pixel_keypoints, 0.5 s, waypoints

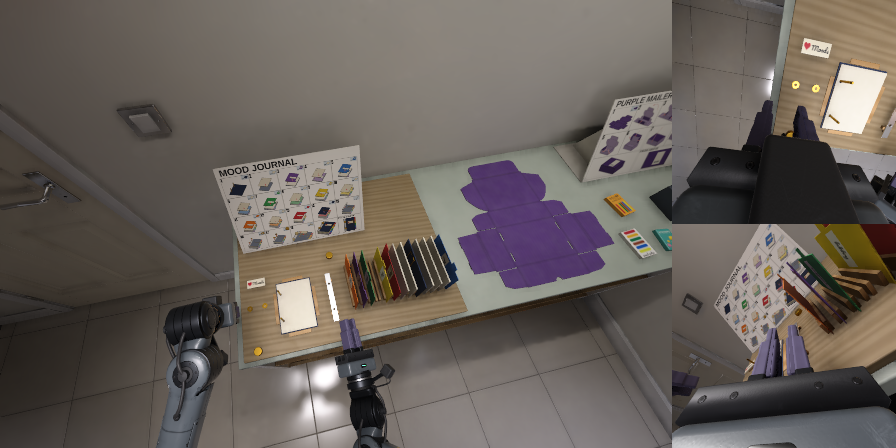R 32 276 762, -21 -86 46, 76 15 63, 13. L -279 233 717, -5 23 97, 98 -19 10, 30. Base. Head 0 62. Camera 1688, 0 -47 -88

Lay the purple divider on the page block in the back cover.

R541708491523638500535634481 L374639500 B500500500
